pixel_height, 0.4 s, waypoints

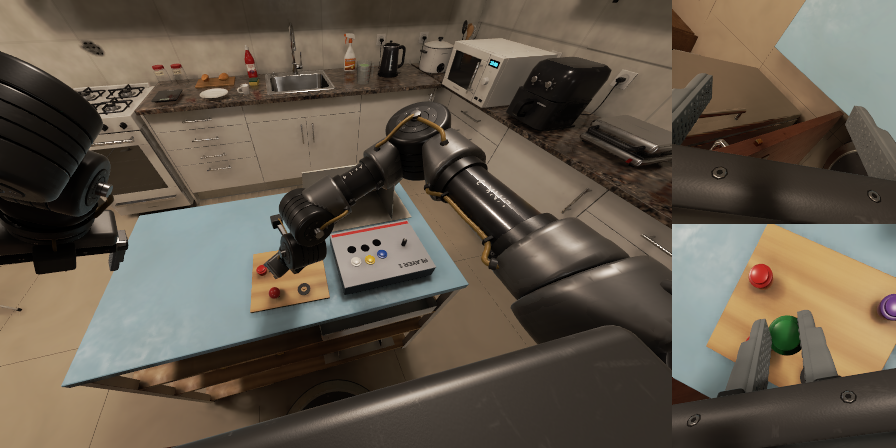R -155 537 336, -43 82 37, 65 0 76, 23. L -417 298 169, -62 78 -9, 62 55 56, 110. Base. Camera 679, 0 75 66, 100 0 0

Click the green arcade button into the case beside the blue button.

R329242143500531500477 L056269381 B500500500
